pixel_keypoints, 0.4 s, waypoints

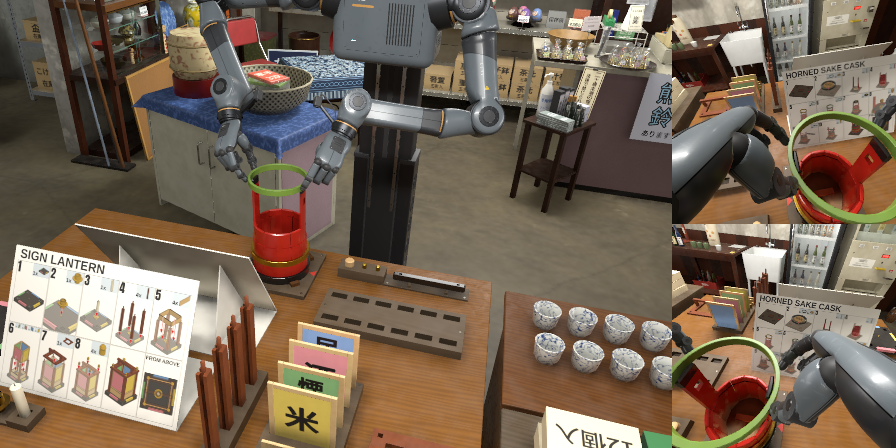R -227 -136 1454, 45 82 35, -43 54 -72, 27, tips 13 18 123, 26 78 125, 6 45 65, -13 42 58. L -66 -110 1421, -48 67 56, 9 -60 79, 26, tips 14 -19 123, 27 -79 125, 6 -44 68, -13 -41 61. Base. Camera 938, 4 -86 -51

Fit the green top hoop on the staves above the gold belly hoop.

R391363501419419497412428504t505506499i500492499m500500500r500500500 L494382503471430499470440508t504495500i499507499m500500499r500500499 B500500500
